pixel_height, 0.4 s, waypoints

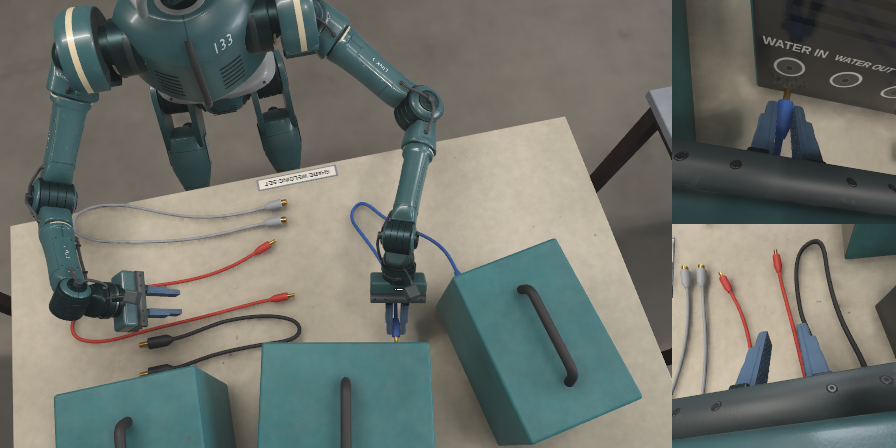R -353 1192 287, 69 71 14, 19 0 -98, 30. L 106 1242 245, 0 71 -70, -100 1 1, 16. Base. Camera 1323, -2 93 36, 100 2 0

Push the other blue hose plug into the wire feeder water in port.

R173302131 L395328080499500500484 B500500500
